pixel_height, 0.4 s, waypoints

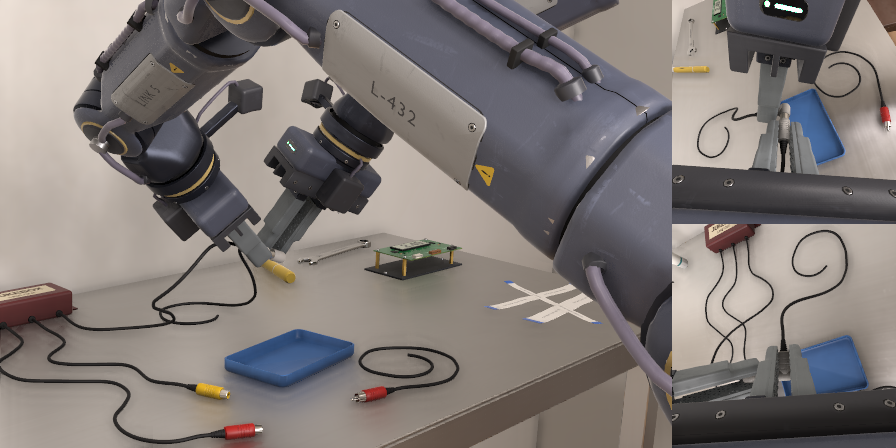R -56 238 995, -54 84 11, 68 36 64, 11. L -73 233 957, 44 68 59, 53 33 -78, 11. Camera 361, 1 21 98, 100 -4 0

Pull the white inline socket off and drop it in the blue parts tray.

R291250112501501498489 L245245130500499501489
